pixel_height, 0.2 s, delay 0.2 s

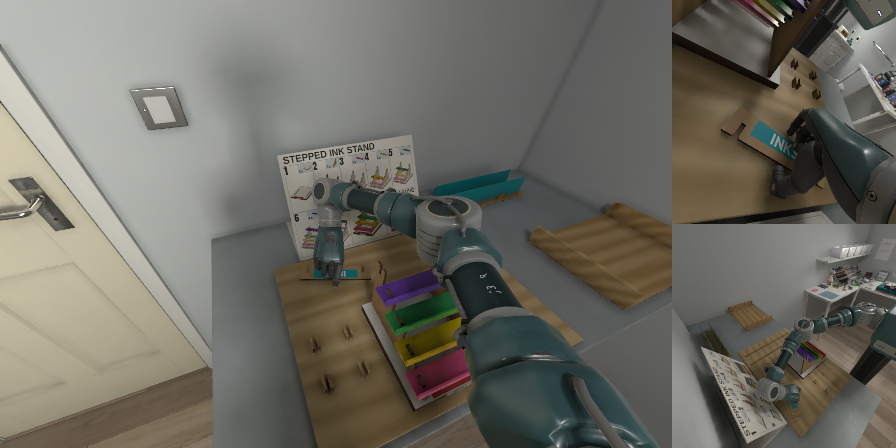R -1 552 451, 0 100 -1, 0 -1 -100, 34, tips 15 13 109, 15 80 111, 6 44 74, -10 40 66, -21 39 59. Base. Head -21 40. Camera 563, 0 64 77, 100 0 0

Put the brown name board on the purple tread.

R335273009500500500499t500500500i499500500m500500500r500500500l500500500 B500500500 E500500
